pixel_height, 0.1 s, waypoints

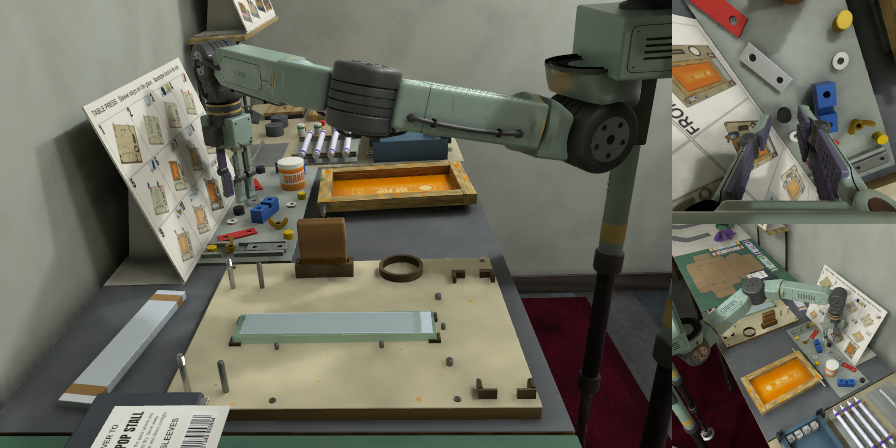R -223 396 1046, 0 100 0, 82 0 -57, 33. Base. Camera 454, -3 42 91, 100 7 0

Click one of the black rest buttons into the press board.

R235190053 B500500500
